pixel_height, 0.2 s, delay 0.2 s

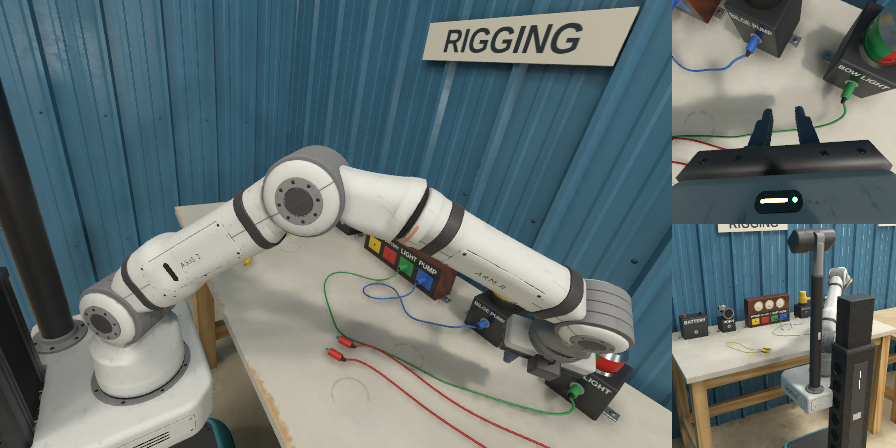R 386 402 390, 22 86 47, 91 -1 -41, 30. Base. Camera 497, 5 42 91, 99 -13 0

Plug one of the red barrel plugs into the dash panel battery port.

R455343089501438501500
